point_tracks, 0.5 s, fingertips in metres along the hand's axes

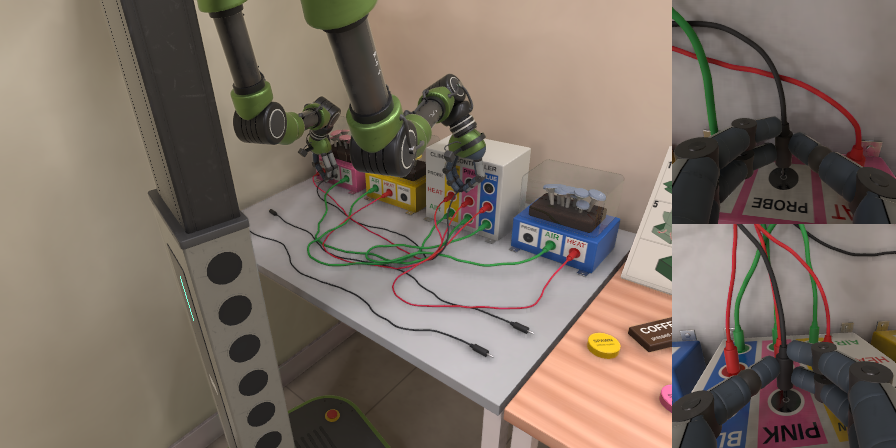R 320 -97 1226, 6 81 59, -76 -35 55, 5, tips 0 -11 144, 12 11 146, -12 12 146. L -32 -158 1617, 20 87 44, -62 -23 75, 5, tips 0 12 143, 12 -10 145, -12 -11 146. Base. Camera 701, -10 -87 -49
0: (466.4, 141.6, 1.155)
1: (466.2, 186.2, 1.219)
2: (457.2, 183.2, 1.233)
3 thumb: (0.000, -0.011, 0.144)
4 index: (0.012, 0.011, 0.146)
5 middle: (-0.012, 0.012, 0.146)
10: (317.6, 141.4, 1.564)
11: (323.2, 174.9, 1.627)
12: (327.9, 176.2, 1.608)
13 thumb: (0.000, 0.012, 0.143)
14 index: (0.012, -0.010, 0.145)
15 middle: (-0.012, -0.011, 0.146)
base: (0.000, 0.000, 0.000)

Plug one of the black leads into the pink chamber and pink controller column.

0: (469.9, 138.8, 1.164)
1: (468.6, 182.8, 1.229)
2: (461.5, 180.4, 1.240)
3 thumb: (0.000, 0.007, 0.135)
4 index: (0.012, -0.005, 0.139)
5 middle: (-0.012, -0.004, 0.139)
10: (321.0, 139.1, 1.572)
11: (327.0, 172.6, 1.633)
12: (330.6, 173.6, 1.618)
13 thumb: (0.000, -0.006, 0.135)
14 index: (0.012, 0.006, 0.139)
15 middle: (-0.012, 0.003, 0.139)
